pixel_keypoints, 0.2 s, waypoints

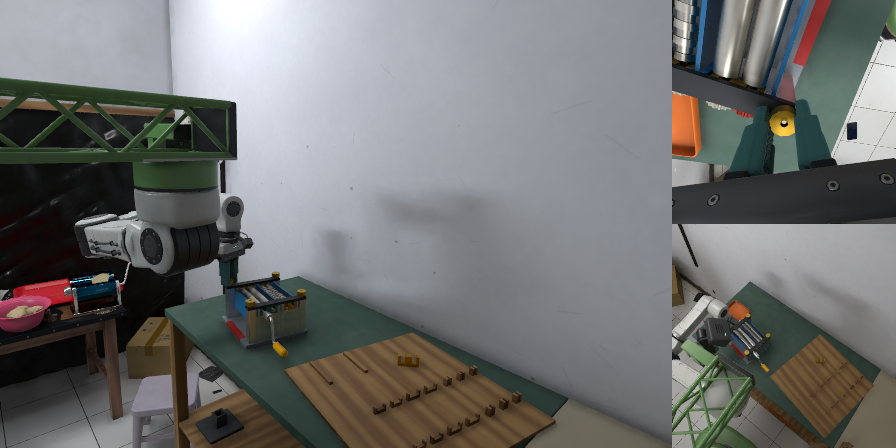R -323 169 1226, -3 98 21, -46 17 -87, 23. Base. Camera 569, 4 -98 -21

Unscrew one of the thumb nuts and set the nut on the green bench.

R392525500394580493392584507 B500500500
